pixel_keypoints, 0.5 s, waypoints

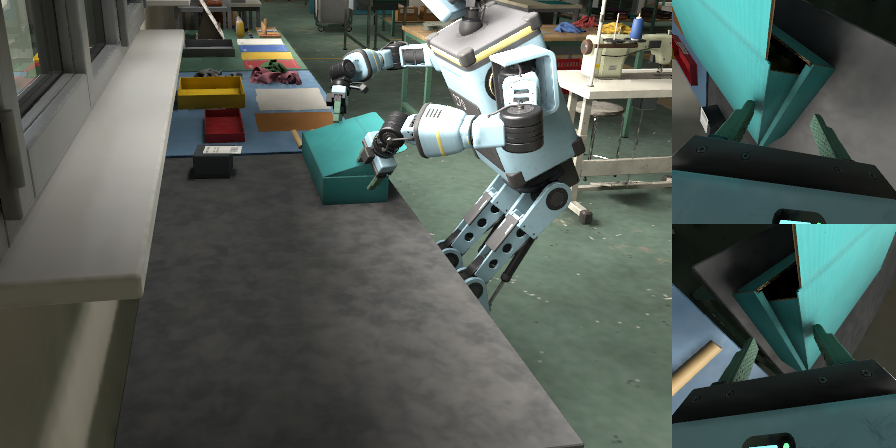R 4 -335 2329, -9 95 -31, -6 -32 -95, 78. L 84 -141 1885, -31 45 84, 32 88 -35, 78. Base. Camera 710, 2 -92 -40

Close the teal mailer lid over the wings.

R505312501499367504501350503 L547395507533453501526412505 B500500500
